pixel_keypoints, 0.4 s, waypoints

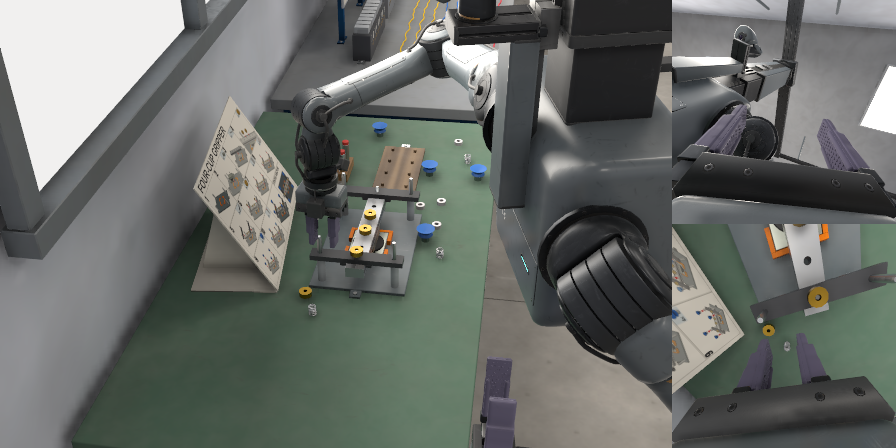R -25 29 1818, 4 83 56, 95 15 -28, 34. L 184 183 985, 4 -96 -28, -15 27 -95, 94. Base. Camera 1191, -4 -83 -56

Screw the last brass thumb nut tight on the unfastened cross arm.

R466495514457570506481562521 L653871500 B500500500
